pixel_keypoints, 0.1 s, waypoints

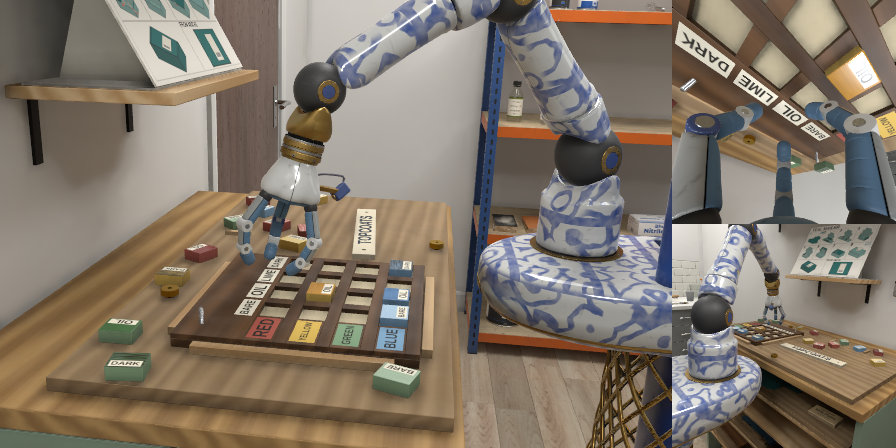R -95 49 1016, -29 94 17, 10 21 -97, 54, tips 0 -35 146, 30 17 147, -30 17 147. Base. Camera 418, 3 -96 -28

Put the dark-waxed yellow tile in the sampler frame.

R421430512401532519384547520t500500500i500500500m500500500 B500500500
